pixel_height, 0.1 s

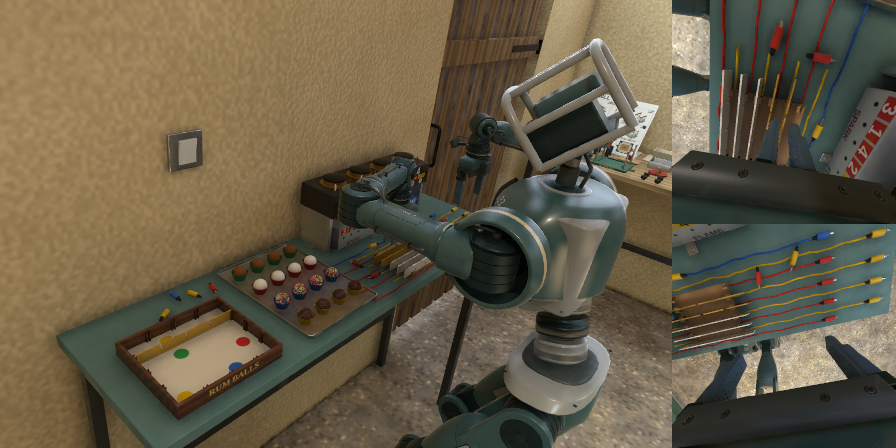R 445 554 1365, 1 100 0, 67 -1 74, 110. L 220 663 1252, 0 100 0, -75 -1 66, 14. Base. Camera 731, 4 45 89, 100 -10 0

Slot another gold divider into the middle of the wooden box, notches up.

R466193177 L390239064501501499500 B500500500
